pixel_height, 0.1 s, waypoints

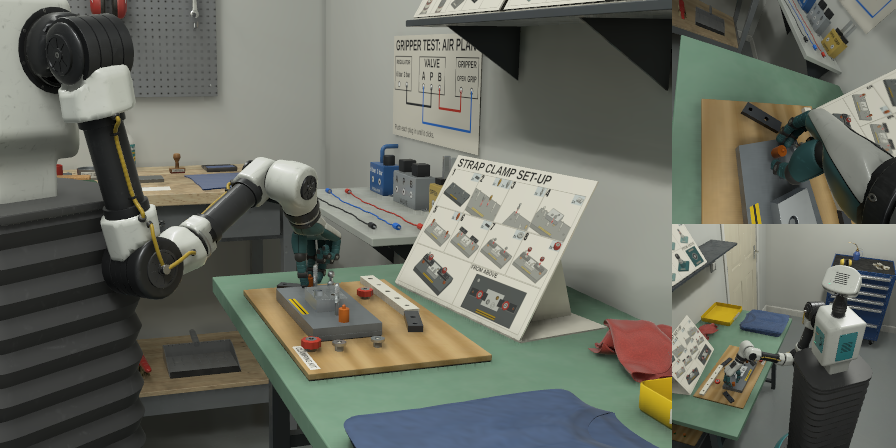R -48 422 1625, 0 100 0, 38 0 93, 28, tips 15 25 125, 24 68 126, 6 68 126, -10 40 64, -22 40 56. Base. Camera 481, 0 19 98, 100 0 0

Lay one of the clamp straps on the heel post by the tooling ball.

R309277059500502500499t500499500i500500500m500501500r500500501l500499503 B500500501
